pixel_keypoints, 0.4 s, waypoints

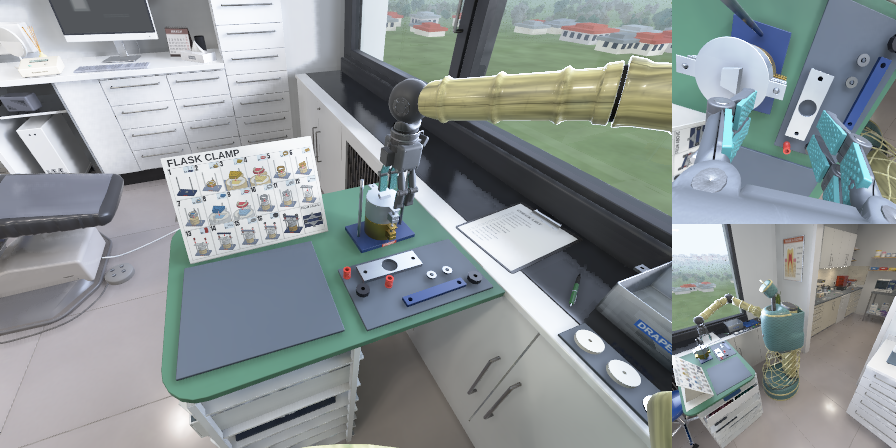R 153 -81 784, 0 76 66, 38 61 -70, 69. Base. Head -5 40. Camera 657, 0 -76 -64

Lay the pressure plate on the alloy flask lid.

R571441484554485486572516483 B500500500 E499500
